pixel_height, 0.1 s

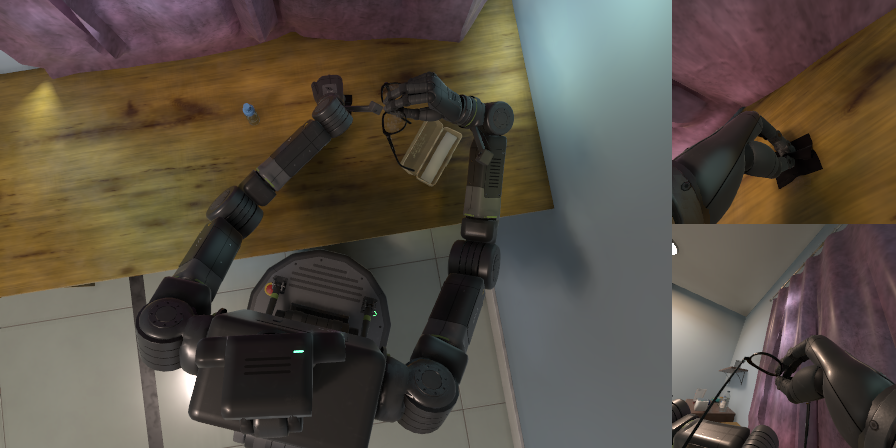R 97 961 321, -98 18 -8, -20 -93 31, 0, tips 15 43 122, 22 57 125, 6 56 124, -10 43 56, -22 42 51. L -16 1294 453, 0 100 0, 10 0 -99, 0, tips 14 -36 126, 23 -50 126, 9 -51 126, -10 -41 57, -21 -41 52. Base. Camera 1313, -1 100 10, 100 1 0

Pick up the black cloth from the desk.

R382109347518506486500t502515493i499492497m500493497r500499501l500500500 L334096050501501499500t503473489i497512495m496513493r500498499l500500500 B500500500
